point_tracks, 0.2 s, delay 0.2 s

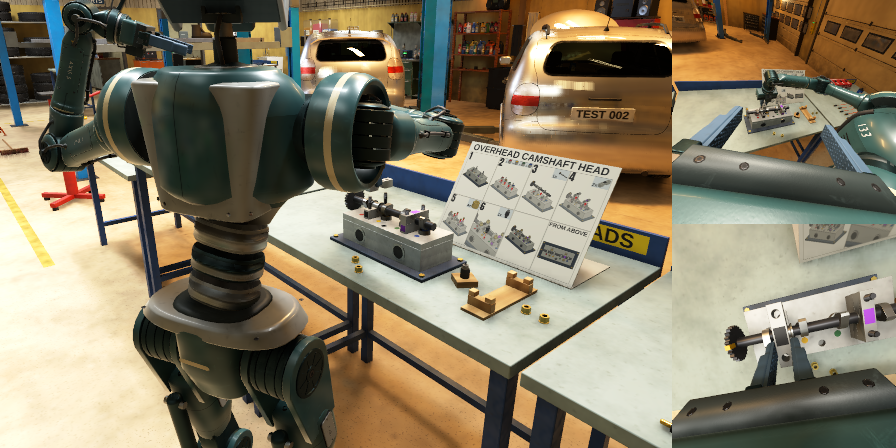R 104 -117 1363, 22 84 49, 62 27 -74, 19. L -329 -380 1094, 94 23 26, 17 34 -92, 110. Base. Camera 554, -1 -94 -35
0: (365.1, 138.5, 1.304)
1: (368.6, 178.1, 1.378)
2: (378.4, 181.2, 1.348)
10: (125.5, 29.7, 1.063)
11: (179.8, 48.6, 1.034)
12: (186.4, 47.3, 1.154)
base: (0.000, 0.000, 0.000)

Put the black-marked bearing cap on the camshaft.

0: (364.8, 139.8, 1.304)
1: (369.5, 179.7, 1.374)
2: (376.8, 182.0, 1.352)
10: (125.4, 29.8, 1.063)
11: (179.7, 48.6, 1.034)
12: (186.3, 47.3, 1.154)
